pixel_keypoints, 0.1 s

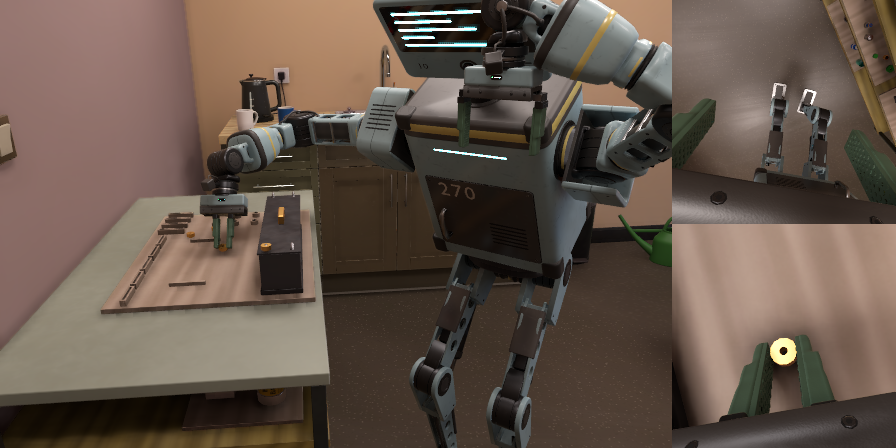R -282 49 1371, 0 99 -16, -100 1 6, 20. L 265 -132 898, 3 94 34, -78 -20 60, 110. Base. Camera 546, -3 -94 -34

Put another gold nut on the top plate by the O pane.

R391465522391530503383529502 L665265500 B500500500
